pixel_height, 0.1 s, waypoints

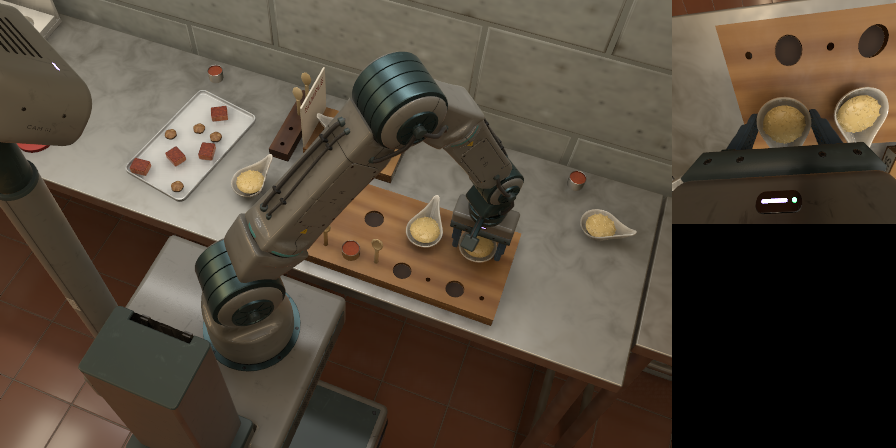R 251 1218 713, 1 100 0, -92 1 39, 71. Base. Camera 1279, -1 85 53, 100 1 0

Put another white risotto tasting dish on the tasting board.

R476246059500500500496 B500500500
